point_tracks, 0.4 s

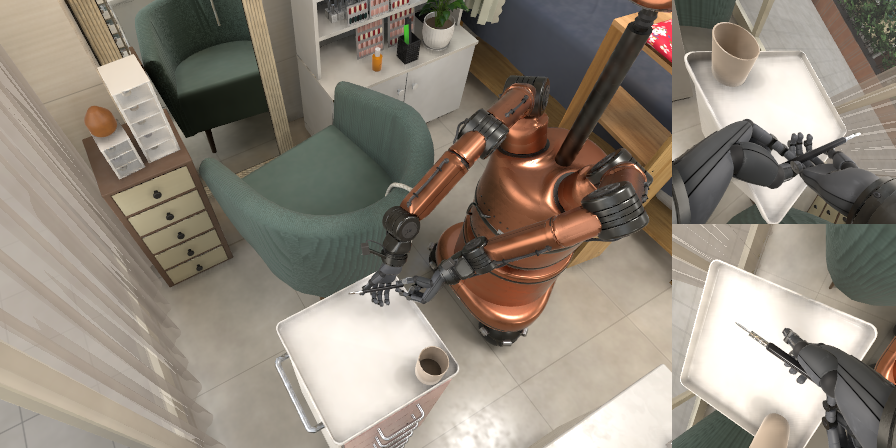R 114 204 1174, -5 97 -24, -18 22 96, 0, tips 54 80 67, 20 67 88, 4 71 93, -11 65 89. L 163 161 1201, -93 -11 35, 5 -98 -18, 0, tips 15 -30 104, 13 -47 105, 6 -38 53, -8 -36 47. Camera 1971, -3 -54 -84
0: (381.9, 257.4, 1.202)
1: (381.7, 304.8, 1.164)
2: (379.5, 305.2, 1.183)
3: (0.054, 0.080, 0.067)
4: (0.020, 0.067, 0.088)
5: (0.004, 0.071, 0.093)
6: (-0.011, 0.065, 0.089)
10: (446.8, 293.6, 1.159)
11: (399.3, 282.2, 1.199)
12: (398.8, 289.9, 1.203)
13: (0.015, -0.030, 0.104)
14: (0.013, -0.047, 0.105)
15: (0.006, -0.038, 0.053)
16: (-0.008, -0.036, 0.047)

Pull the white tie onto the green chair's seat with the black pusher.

0: (384.8, 255.2, 1.196)
1: (383.2, 302.3, 1.155)
2: (380.2, 302.9, 1.173)
4: (0.020, 0.068, 0.088)
6: (-0.011, 0.066, 0.089)
10: (446.9, 293.5, 1.159)
11: (399.4, 282.3, 1.199)
12: (398.8, 289.8, 1.203)
13: (0.014, -0.036, 0.102)
14: (0.015, -0.040, 0.103)
15: (0.006, -0.038, 0.054)
16: (-0.008, -0.036, 0.048)
